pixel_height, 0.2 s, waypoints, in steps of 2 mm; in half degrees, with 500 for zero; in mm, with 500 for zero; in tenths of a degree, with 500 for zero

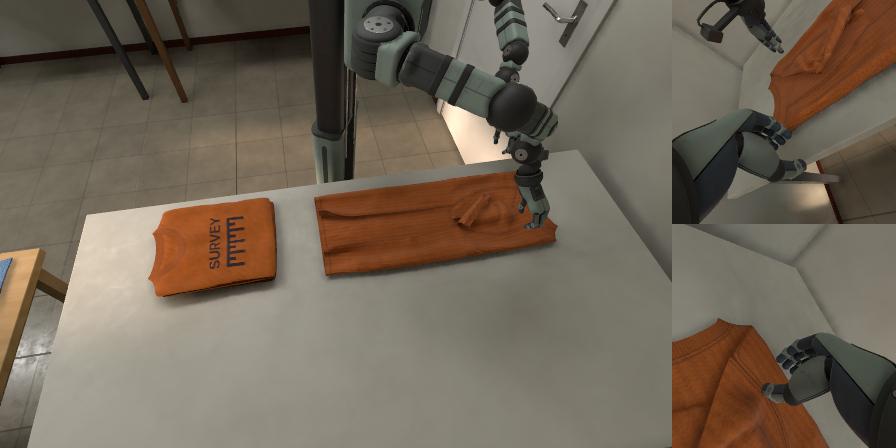R 519 847 560, 1 100 0, 42 0 -91, 33, tips 13 17 105, 18 62 105, 4 62 105, -10 63 102. L 516 854 836, -1 100 0, -42 -1 91, 33, tips 13 -16 104, 17 -62 105, 4 -63 105, -11 -63 102. Base. Camera 1701, -1 84 54, 100 2 0

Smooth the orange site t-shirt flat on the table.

R538217427499510500501t500500500i500500500m500499500r500500500 L508152424499510500501t500500500i500500500m500500500r500500500 B500500500
